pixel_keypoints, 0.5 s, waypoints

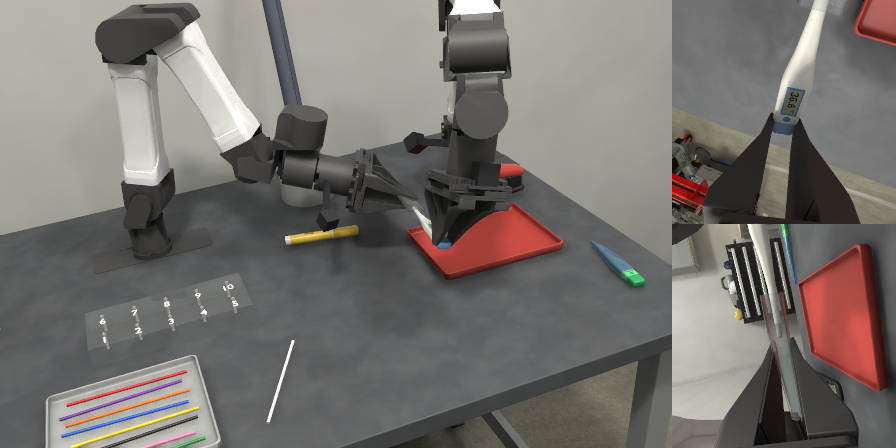R 109 -35 1054, 98 19 2, -18 89 42, 12. L 142 17 944, -10 97 20, 95 3 32, 18. Camera 599, -9 -87 -49

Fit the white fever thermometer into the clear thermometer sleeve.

R493441500573454500570474496 L611377519608508518590507522
